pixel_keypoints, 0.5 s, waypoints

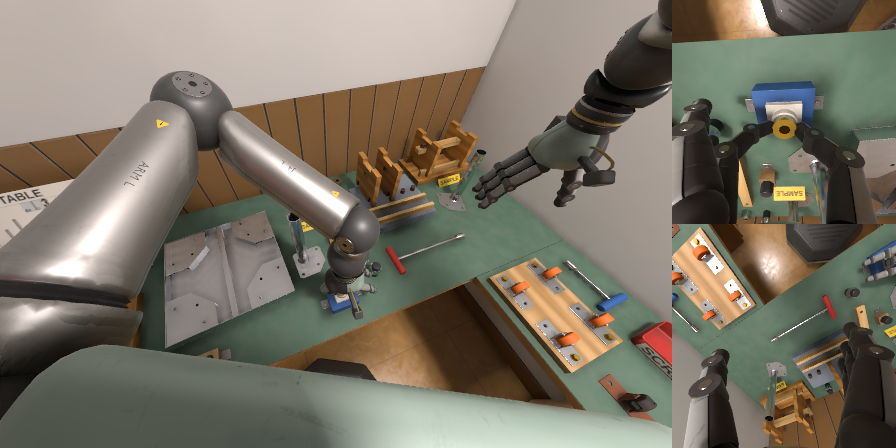R 363 -53 438, 0 61 79, -99 -9 7, 126, tips 0 -75 145, 23 74 147, 0 74 147, -23 74 147. L 16 178 610, -3 51 86, -97 19 -14, 20, tips 0 20 144, 23 -85 142, 0 -17 146, -23 -85 142. Base. Camera 658, 0 -61 -79

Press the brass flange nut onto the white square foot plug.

R734375500723463500645453500 L507577511501598511509595508t500486495i500505503m500521491r500507504 B500500500
